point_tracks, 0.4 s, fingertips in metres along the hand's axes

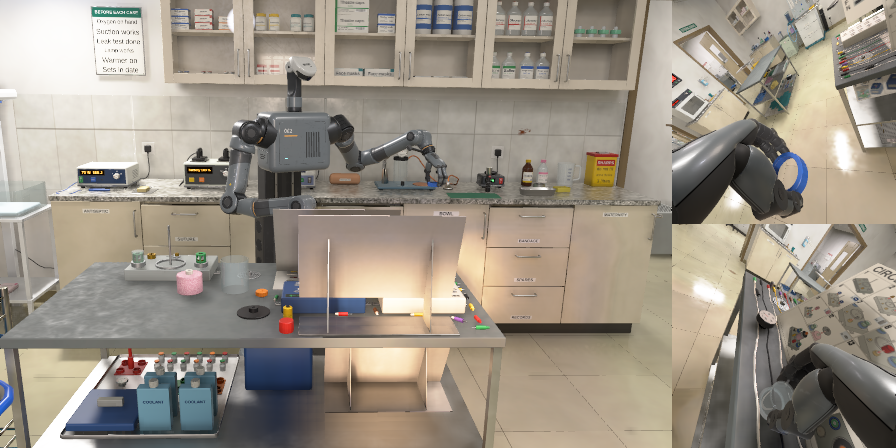R -36 130 2081, -1 97 24, 85 13 -51, 35, tips 16 20 124, 26 71 125, 6 70 125, -13 40 62. L 448 -189 2554, -2 97 25, -63 -20 75, 50, tips 17 -13 123, 27 -80 124, 6 -79 124, -14 -43 56. Base. Camera 656, 2 -97 -24
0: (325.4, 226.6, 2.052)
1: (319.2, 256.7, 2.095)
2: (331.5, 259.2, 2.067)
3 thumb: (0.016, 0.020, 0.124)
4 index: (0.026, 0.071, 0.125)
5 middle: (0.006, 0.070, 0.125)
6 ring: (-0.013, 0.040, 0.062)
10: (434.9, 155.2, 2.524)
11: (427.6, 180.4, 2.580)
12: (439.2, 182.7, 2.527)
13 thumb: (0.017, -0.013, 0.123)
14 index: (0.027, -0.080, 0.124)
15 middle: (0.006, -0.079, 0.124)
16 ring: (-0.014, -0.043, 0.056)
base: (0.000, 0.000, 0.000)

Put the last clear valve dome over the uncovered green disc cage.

0: (325.1, 223.4, 2.049)
1: (320.5, 254.0, 2.088)
2: (329.5, 255.7, 2.068)
3 thumb: (0.017, 0.032, 0.122)
4 index: (0.025, 0.064, 0.124)
5 middle: (0.006, 0.065, 0.123)
6 ring: (-0.013, 0.041, 0.057)
10: (434.9, 155.2, 2.524)
11: (428.8, 180.7, 2.574)
12: (437.9, 182.4, 2.533)
13 thumb: (0.018, -0.029, 0.121)
14 index: (0.028, -0.072, 0.124)
15 middle: (0.005, -0.070, 0.122)
16 ring: (-0.013, -0.043, 0.056)
